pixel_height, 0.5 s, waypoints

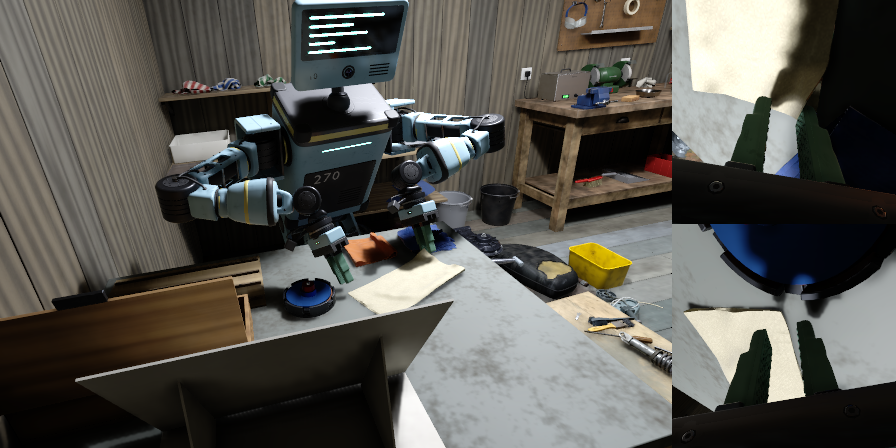R -14 522 821, 39 85 -35, -48 51 71, 22. L 214 527 952, 22 87 -44, -43 49 76, 22. Base. Camera 558, -3 42 91, 100 7 0

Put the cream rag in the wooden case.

R342266064500500500500 L426237059 B500500500
